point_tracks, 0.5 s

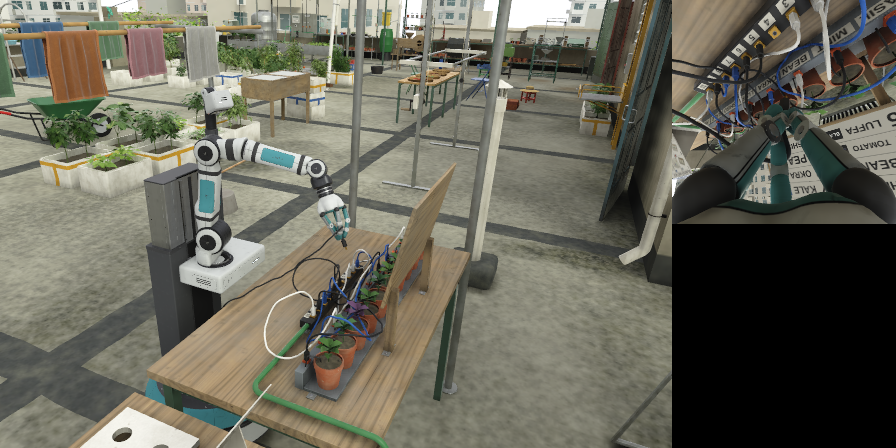R 16 39 1801, 33 94 0, 80 -28 -53, 4, tips 0 3 146, 8 7 150, -1 14 146, -12 1 149, -4 -9 150. Base. Camera 983, 3 -92 -40
0: (328.3, 202.5, 1.801)
1: (336.7, 234.6, 1.807)
2: (341.9, 232.8, 1.795)
3: (0.000, 0.003, 0.146)
4: (0.008, 0.007, 0.150)
5: (-0.001, 0.014, 0.146)
6: (-0.012, 0.001, 0.149)
7: (-0.004, -0.009, 0.150)
base: (0.000, 0.000, 0.000)

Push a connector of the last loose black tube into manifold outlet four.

0: (329.8, 181.7, 1.772)
1: (337.9, 214.0, 1.806)
2: (348.3, 210.8, 1.765)
3: (0.000, 0.026, 0.127)
4: (-0.035, 0.011, 0.115)
5: (-0.016, -0.021, 0.116)
6: (0.018, -0.025, 0.115)
7: (0.034, 0.014, 0.115)
